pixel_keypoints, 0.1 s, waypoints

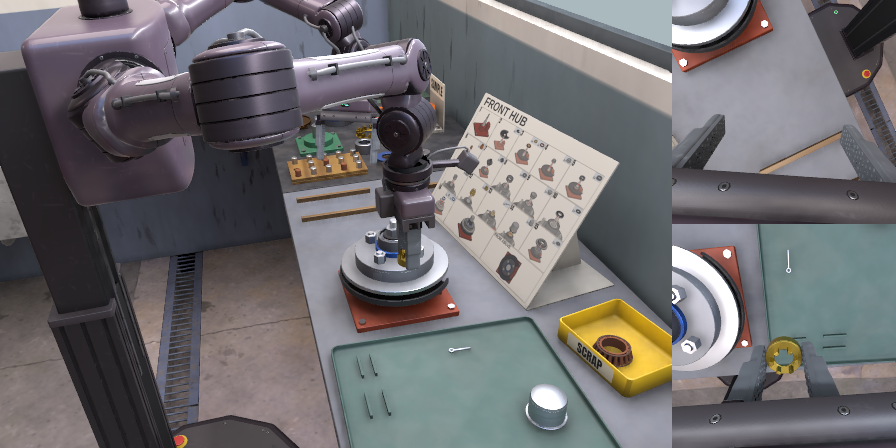R 111 46 908, 7 86 50, 17 48 -86, 33. L 23 -146 1277, -5 98 19, -94 -11 33, 110. Base. Camera 705, -7 -86 -50

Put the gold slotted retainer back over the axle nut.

R563407571560497563569518572 L512312500482394499538401500 B500500500
